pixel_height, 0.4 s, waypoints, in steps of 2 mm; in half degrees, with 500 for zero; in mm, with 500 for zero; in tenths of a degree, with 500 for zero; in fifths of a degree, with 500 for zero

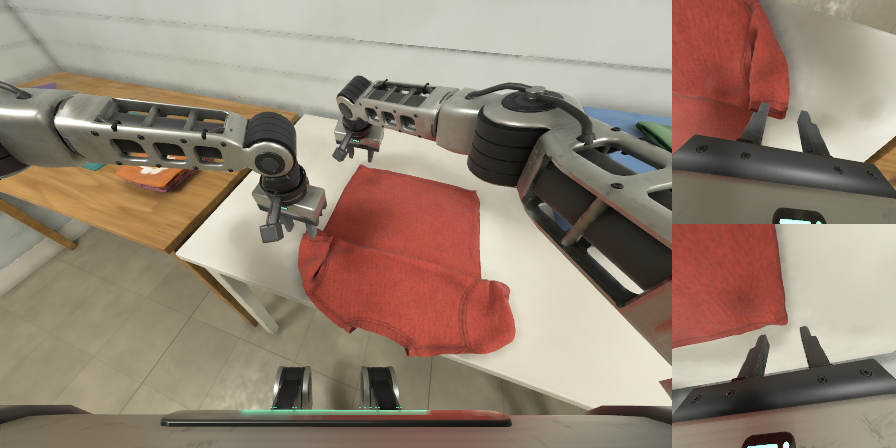R 71 378 550, 15 90 41, -94 0 34, 44. L -72 366 279, 4 99 12, -94 0 34, 41. Base. Head 0 52. Camera 1215, 0 78 62, 100 0 0

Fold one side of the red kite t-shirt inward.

R359163405500500500497 L301239408493493502500 B500500500
